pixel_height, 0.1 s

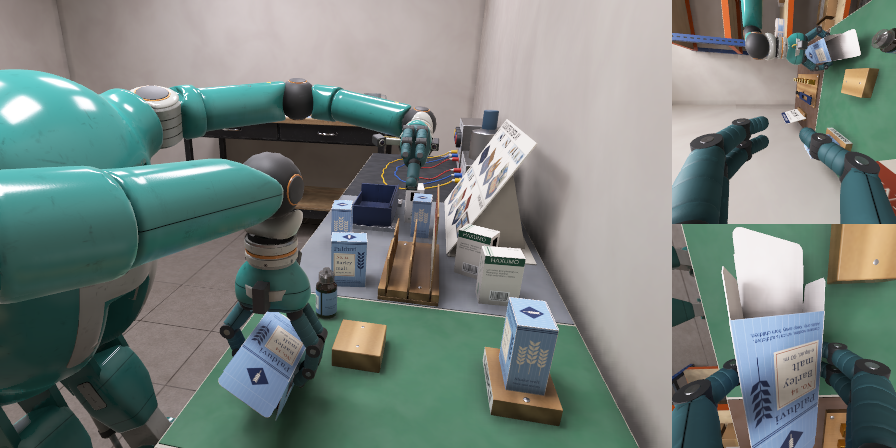R -72 361 459, -1 100 0, 98 1 -20, 58, tips 0 -39 145, 12 36 147, -12 35 147. L 129 162 715, -21 17 -96, 5 98 17, 33, tips 0 26 146, 12 -25 147, -12 -24 147. Base. Camera 411, 0 35 94, 100 -1 0

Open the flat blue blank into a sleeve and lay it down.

R275374036500499499498t500501500i500498500m500498500 L411166249500500500499t500499500i500500500m500500500 B500500500
